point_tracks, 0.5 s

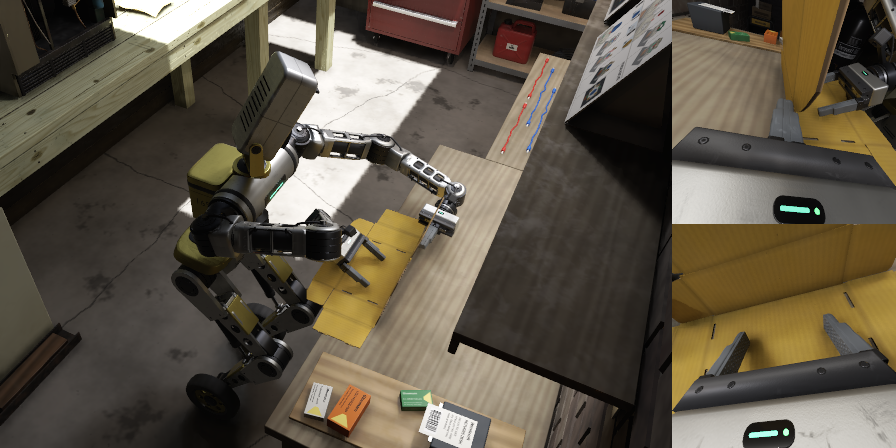R 106 130 1786, 75 66 11, -44 61 -66, 104. L 254 57 1804, -53 71 -47, -85 -40 35, 0. Base. Camera 1347, 5 -72 -70
0: (340.8, 241.2, 1.773)
1: (380.6, 254.7, 1.827)
2: (363.3, 283.1, 1.745)
10: (441.3, 213.7, 1.861)
11: (419.7, 241.3, 1.807)
12: (425.9, 244.1, 1.800)
base: (0.000, 0.000, 0.000)

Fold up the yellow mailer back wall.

0: (340.9, 242.7, 1.775)
1: (379.9, 256.6, 1.832)
2: (362.6, 285.0, 1.750)
10: (453.8, 219.4, 1.846)
11: (433.3, 250.9, 1.805)
12: (439.9, 253.8, 1.798)
